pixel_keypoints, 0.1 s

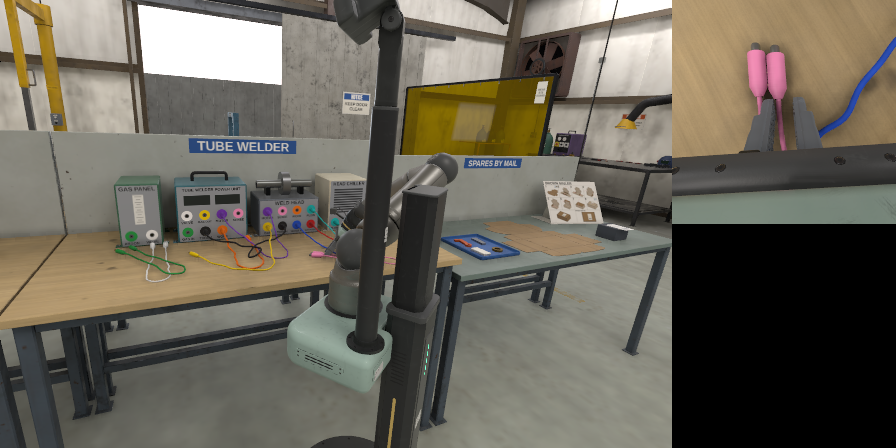R -31 111 1430, -61 75 24, 3 -28 96, 17. Base. Camera 530, 5 -96 -28

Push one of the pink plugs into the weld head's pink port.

R510506500491544492491536507 B500500500
